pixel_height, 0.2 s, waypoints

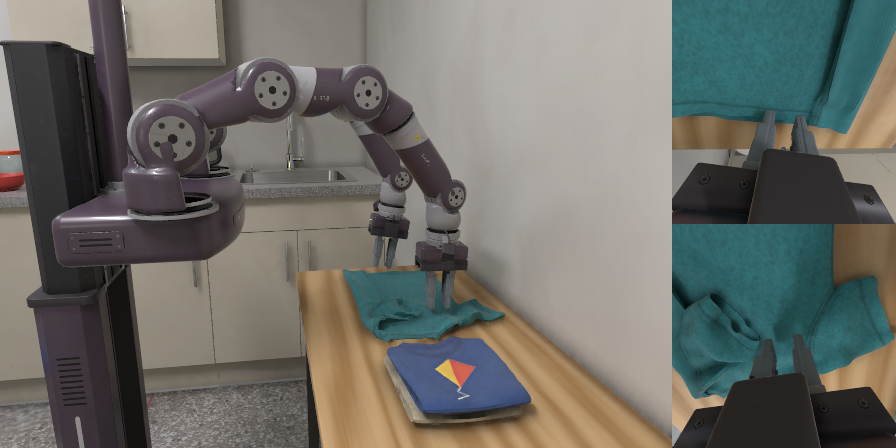R 206 385 915, -2 100 0, 99 2 10, 23. L 116 385 1177, -16 99 -3, -98 -16 -9, 22. Base. Camera 421, 0 23 97, 100 1 0

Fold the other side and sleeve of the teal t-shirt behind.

R443293053500500496500 L386256049501500494500 B500500500
